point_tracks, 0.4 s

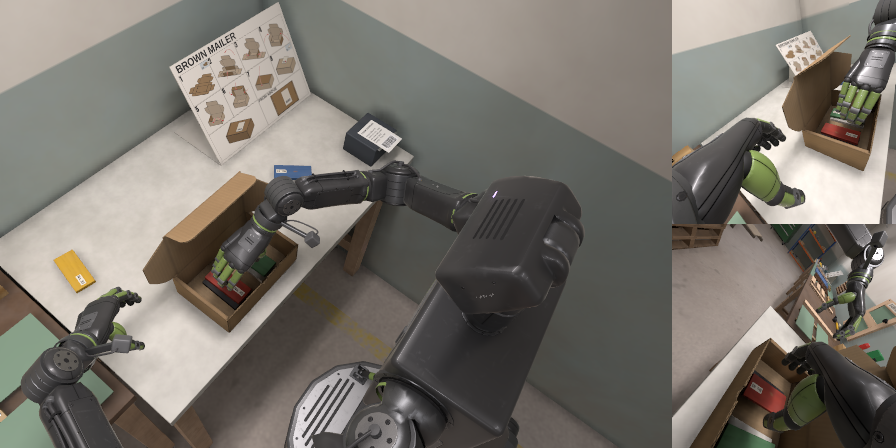R -211 107 1063, -28 46 84, -59 61 -53, 77, tips 15 1 125, 21 93 126, 4 92 125, -13 93 122, -28 94 107. L -392 192 919, 24 32 92, 27 88 -38, 77, tips 15 -1 125, 21 -93 125, 4 -93 125, -13 -94 121, -27 -93 108. Base. Camera 1883, 13 -54 -83
0: (248.8, 248.0, 0.962)
1: (256.5, 256.3, 1.088)
2: (226.8, 284.7, 1.037)
3: (0.015, 0.001, 0.125)
4: (0.021, 0.093, 0.126)
5: (0.004, 0.092, 0.125)
6: (-0.013, 0.093, 0.122)
7: (-0.028, 0.094, 0.107)
10: (91.3, 312.0, 0.809)
11: (137.8, 345.5, 0.901)
12: (132.3, 297.8, 0.938)
13: (0.015, -0.001, 0.125)
14: (0.021, -0.093, 0.125)
15: (0.004, -0.093, 0.125)
16: (-0.013, -0.094, 0.121)
17: (-0.027, -0.093, 0.108)
base: (0.000, 0.000, 0.000)

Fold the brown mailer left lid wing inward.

0: (241.0, 269.8, 1.026)
1: (249.1, 274.6, 1.153)
2: (221.4, 303.1, 1.101)
7: (-0.028, 0.094, 0.108)
10: (102.3, 281.8, 0.876)
11: (145.6, 315.1, 0.967)
12: (139.2, 272.1, 1.004)
15: (0.004, -0.092, 0.125)
17: (-0.028, -0.094, 0.107)
